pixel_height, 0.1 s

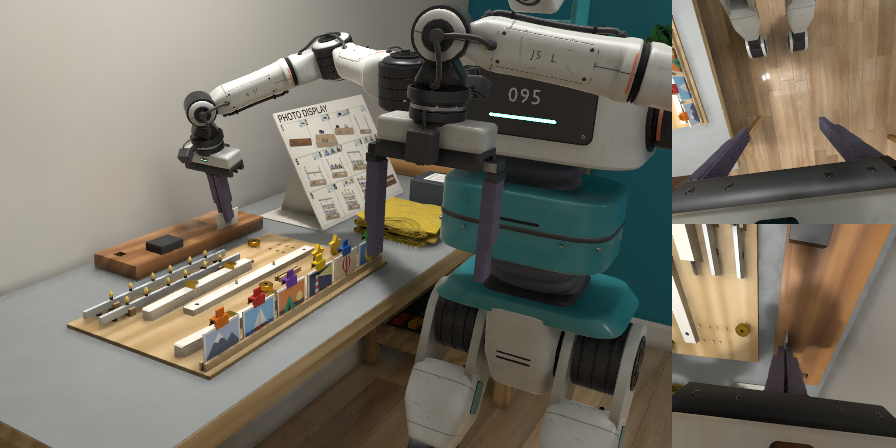R -230 511 1587, 16 95 25, -84 0 54, 2. L 118 312 826, 0 100 0, 85 0 -53, 128. Base. Camera 574, 1 31 95, 100 -3 0

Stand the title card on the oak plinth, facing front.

R225214061500500500515 L425256262 B500500500
